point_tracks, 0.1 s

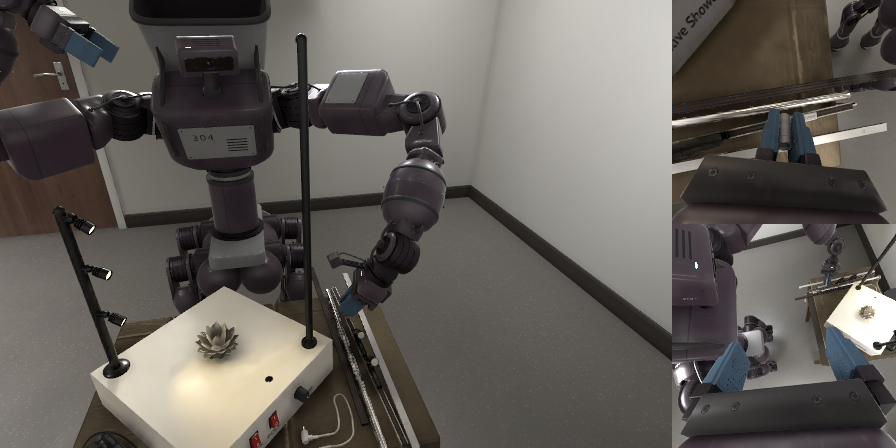R -471 -342 790, 77 50 40, 18 44 -88, 94. L 28 179 869, -55 70 46, 9 -50 86, 14. Camera 599, 0 -89 -46
0: (35.9, 9.4, 0.742)
1: (109.5, 50.6, 0.841)
2: (89.7, 54.0, 0.740)
10: (380.8, 269.0, 0.814)
11: (348.3, 298.9, 0.884)
12: (347.4, 309.4, 0.854)

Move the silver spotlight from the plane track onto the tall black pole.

0: (35.9, 9.4, 0.742)
1: (109.5, 50.6, 0.841)
2: (89.8, 53.9, 0.740)
10: (380.8, 263.0, 0.807)
11: (347.9, 294.3, 0.874)
12: (347.1, 303.3, 0.849)
